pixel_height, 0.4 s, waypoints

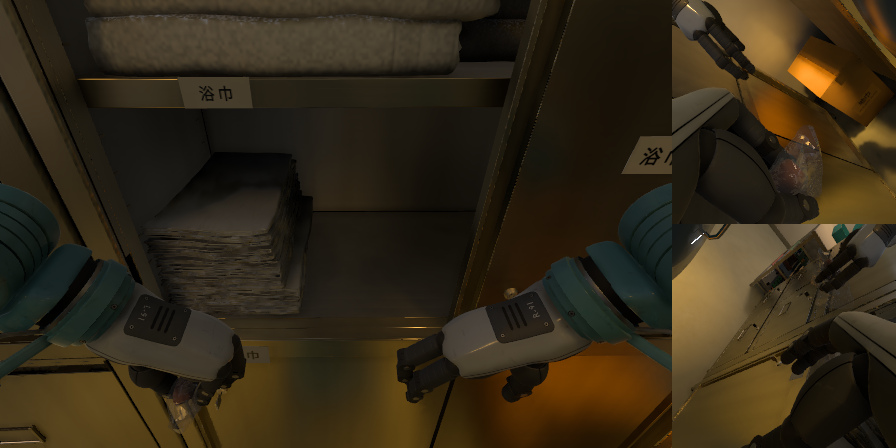R 127 310 185, 0 98 18, -100 -1 3, 83, tips 15 -2 125, 21 96 125, 4 96 125. L -126 312 185, -1 98 18, -100 -1 -4, 9, tips 15 -17 124, 20 -39 121, 5 -44 124. Base. Head 0 32. Camera 616, 0 52 85, 100 0 0

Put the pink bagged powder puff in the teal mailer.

R460388306500500500500t500500500i500501500m500501499 L210391303500500500491t501492499i500499501m500501499 B486603504 E499500
